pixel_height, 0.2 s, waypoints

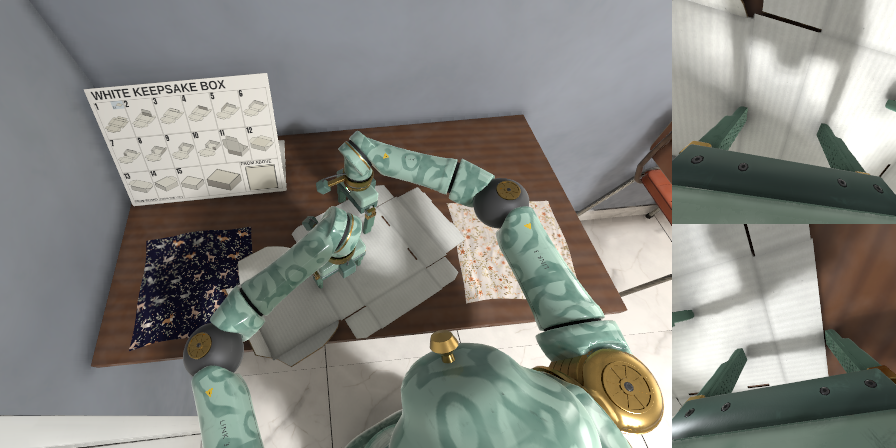R 30 747 461, -4 99 -10, -53 6 85, 108. L -11 749 300, -1 100 2, 85 0 53, 96. Base. Camera 764, -2 87 50, 100 2 0

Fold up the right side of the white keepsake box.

R353212013500500500500 L338273001499500501501 B500500501
